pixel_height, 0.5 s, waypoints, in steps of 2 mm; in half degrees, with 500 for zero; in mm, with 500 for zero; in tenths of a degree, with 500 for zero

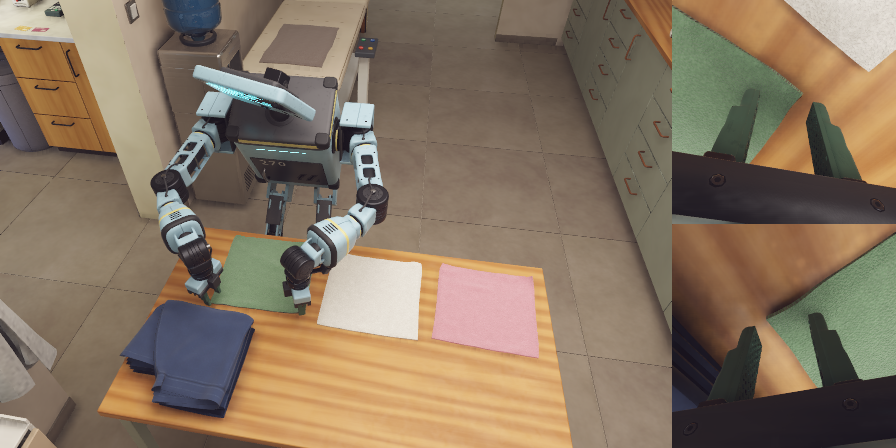R -380 1200 934, 5 100 8, 45 -9 89, 39. L -110 1197 897, -2 100 8, 23 8 -97, 39. Base. Camera 2033, 0 69 72, 100 0 0

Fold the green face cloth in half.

R212299406501499500500 L300308408500500500500 B500500500
